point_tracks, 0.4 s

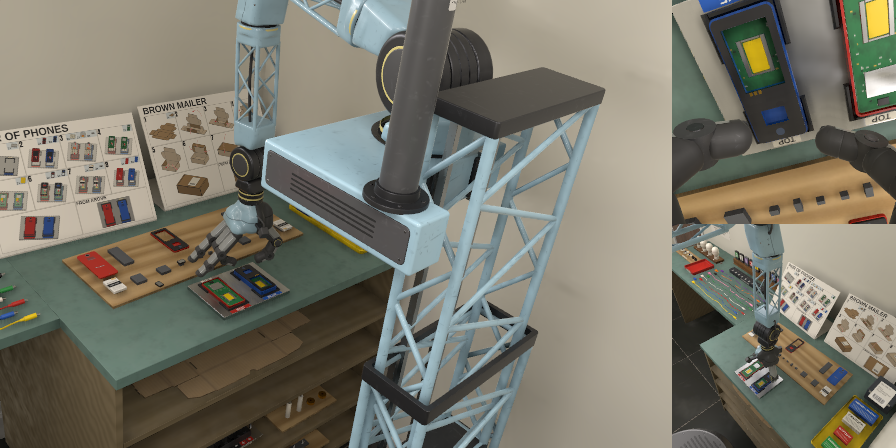R -224 95 1762, -13 86 49, -90 10 -42, 45, tips 0 -35 158, 30 121 161, 0 33 160, -30 124 158. Camera 1022, 13 -86 -49
0: (247.8, 219.2, 1.704)
1: (257.0, 259.6, 1.776)
2: (231.8, 262.8, 1.749)
3: (0.000, -0.035, 0.158)
4: (0.030, 0.121, 0.161)
5: (0.000, 0.033, 0.160)
6: (-0.030, 0.124, 0.158)

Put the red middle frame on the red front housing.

0: (223.4, 204.4, 1.730)
1: (232.1, 250.5, 1.778)
2: (209.0, 242.2, 1.798)
3: (0.000, -0.037, 0.158)
4: (0.030, 0.125, 0.157)
5: (0.000, 0.034, 0.160)
6: (-0.030, 0.125, 0.156)
